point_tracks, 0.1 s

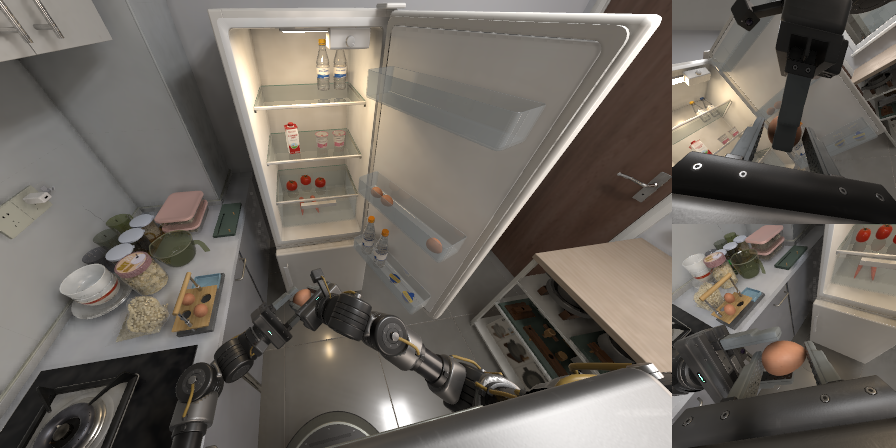R -93 205 623, -58 8 81, 65 -54 53, 56. L -100 210 622, 73 -60 34, 52 80 30, 53. Base. Camera 975, 0 -72 -70
0: (325.3, 306.0, 0.526)
1: (291.4, 306.8, 0.603)
2: (311.4, 287.2, 0.643)
10: (263.0, 331.3, 0.582)
11: (306.5, 307.6, 0.633)
12: (291.5, 289.1, 0.611)
base: (0.000, 0.000, 0.000)

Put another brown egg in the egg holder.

0: (325.2, 306.0, 0.526)
1: (291.6, 306.4, 0.604)
2: (310.9, 287.5, 0.642)
10: (264.5, 329.8, 0.584)
11: (307.7, 306.3, 0.635)
12: (292.8, 287.7, 0.613)
